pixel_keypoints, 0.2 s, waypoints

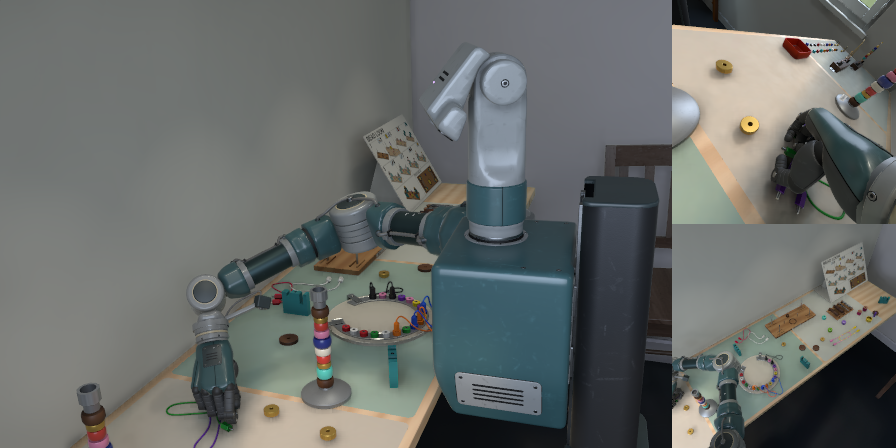R -180 344 1212, 20 93 32, 6 31 -95, 12, tips 18 28 106, 17 66 108, 7 44 74, -10 41 66, -21 39 59. Base. Camera 699, -6 -95 -32

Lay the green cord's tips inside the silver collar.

R383703502400780504399798500t500500500i500500501m500500500r500500499l499500500 B500500500
